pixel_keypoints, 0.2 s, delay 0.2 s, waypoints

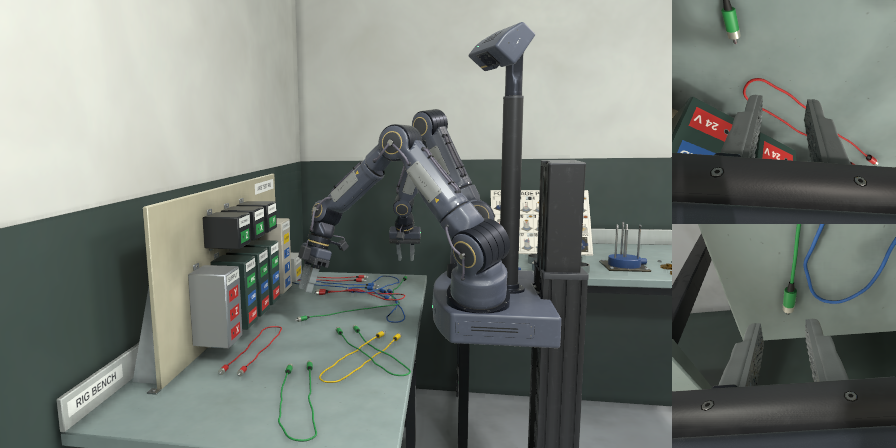R 262 124 2109, 10 86 49, -98 -1 20, 34. L -88 183 1643, -27 96 0, 46 13 -88, 34. Base. Camera 574, -2 -99 -16

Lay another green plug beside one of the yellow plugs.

R567507500576548500561547500 L485547549478606548471600546 B500500500
